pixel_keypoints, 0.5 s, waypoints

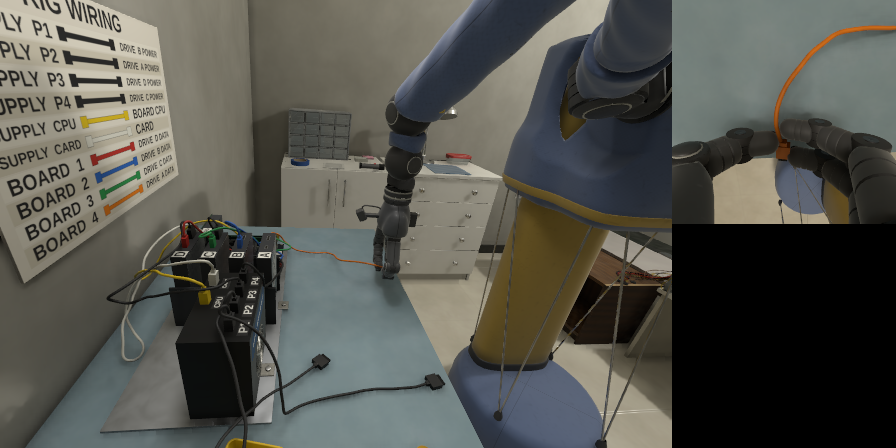R 117 112 721, -8 91 40, 2 -40 92, 4, tips 0 -16 159, 15 5 160, -15 15 160. Base. Camera 1231, 7 -91 -41

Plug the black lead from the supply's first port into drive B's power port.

R562540351553618365553611359t500507497i500496498m500494497
